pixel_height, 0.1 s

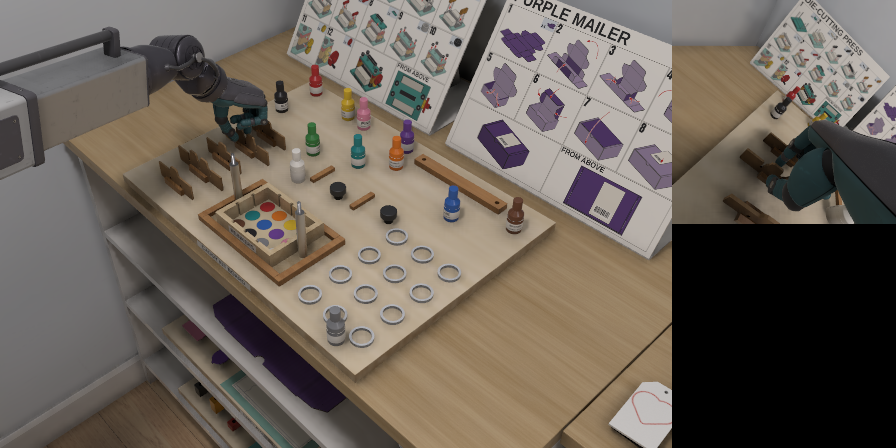R -190 810 1155, 0 100 -1, 75 1 67, 0, tips 21 34 122, 21 63 122, 5 29 74, -9 31 82, -18 33 72. Base. Camera 868, -2 67 75, 100 3 0

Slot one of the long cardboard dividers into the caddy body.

R241133054500500499501t500499501i500502501m500500501r500500500l500500500 B500500500
